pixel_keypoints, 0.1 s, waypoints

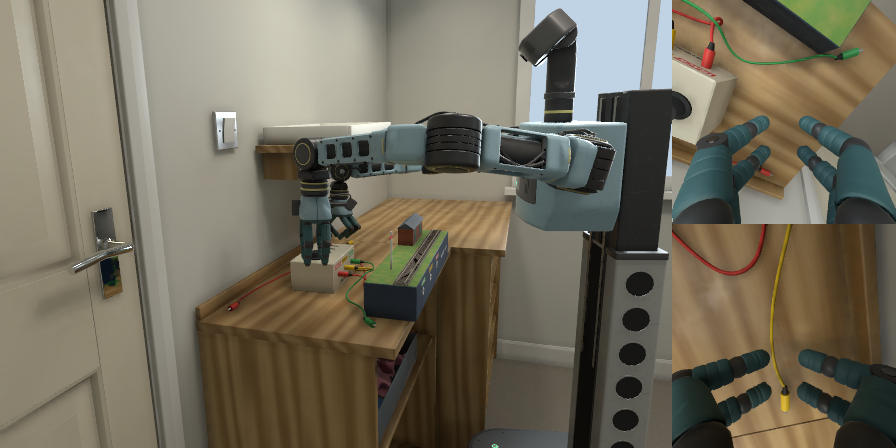R 7 53 1566, -2 99 15, -82 -10 57, 24, tips 19 -20 109, 19 20 109, -19 20 109, -19 -20 109. L -46 69 1065, -1 98 20, 18 20 -96, 30, tips 19 23 131, 19 -23 131, -19 -23 131, -19 23 131. Base. Camera 418, -3 -98 -21

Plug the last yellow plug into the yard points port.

R502469501507526501496524501t500500500i500500500m500500500r500499500 L477465500479551503476543497t500500500i500500500m500500500r500500500 B500500500
